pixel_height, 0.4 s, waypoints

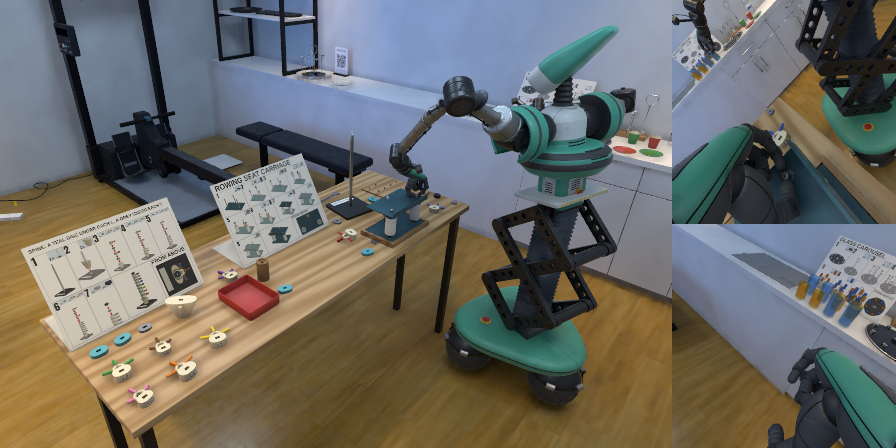R 883 771 2270, -32 94 13, 36 -1 93, 34, tips 16 13 110, 15 80 110, 6 44 74, -10 40 66, -21 39 60. L 316 818 1659, 0 100 0, -82 0 -57, 5, tips 18 -32 107, 20 -61 107, 6 -43 71, -10 -40 64, -21 -39 57. Base. Camera 940, 0 49 87, 100 -1 0

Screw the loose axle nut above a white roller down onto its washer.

R512134169500500500501t500500500i500500500m500500500r500500499l500500499 L414197122500411500496t499494497i499504499m500500502r500500502l500500502 B500500500
